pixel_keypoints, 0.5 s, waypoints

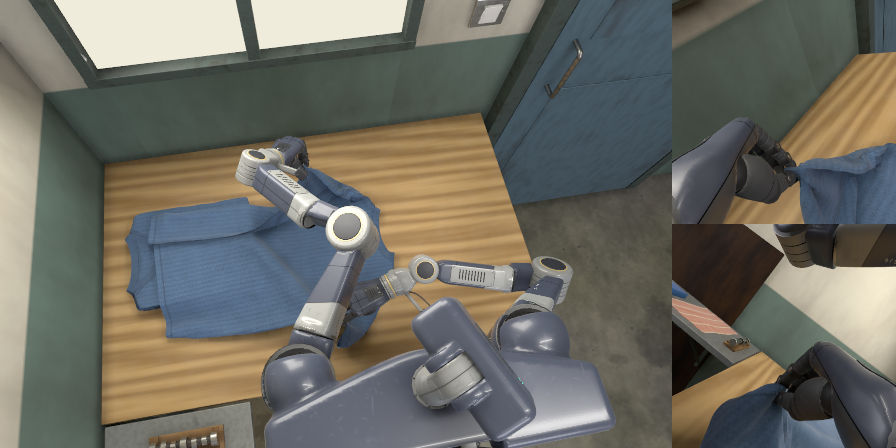R 13 236 1189, -59 55 59, -68 4 -73, 0, tips 13 44 124, 22 54 127, 3 46 124, -12 47 122, -28 48 109. L -89 -159 1319, 24 33 92, -33 91 -24, 0, tips 14 -38 124, 21 -52 126, 5 -49 125, -12 -47 121, -28 -49 109. Base. Camera 1314, 2 -39 -92

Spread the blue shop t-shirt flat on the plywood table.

R535609500t507535480i497475488m502492496 L458419492472453492475443492t507463480i497524488m500511494r500500500l500500500 B500500500
